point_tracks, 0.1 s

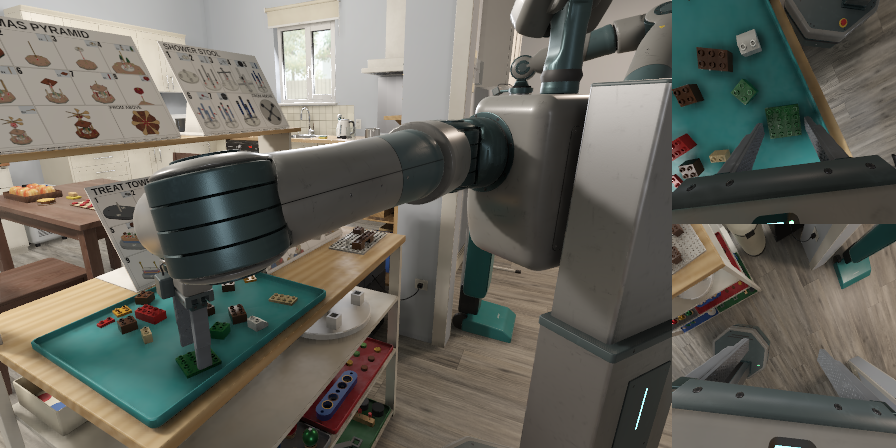R 583 -234 1243, 1 96 30, 91 -14 40, 128. L -258 229 693, 1 95 30, 64 22 -74, 75. Base. Camera 458, -1 -95 -30
0: (516.9, 114.0, 1.207)
1: (495.6, 153.3, 1.213)
2: (527.9, 150.6, 1.272)
10: (186.0, 289.0, 0.657)
11: (204.3, 360.7, 0.658)
12: (185.3, 336.5, 0.728)
base: (0.000, 0.000, 0.000)

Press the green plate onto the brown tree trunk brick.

0: (517.0, 114.0, 1.207)
1: (495.7, 153.3, 1.213)
2: (527.9, 150.6, 1.272)
10: (187.2, 296.9, 0.661)
11: (205.4, 368.1, 0.662)
12: (186.4, 343.2, 0.732)
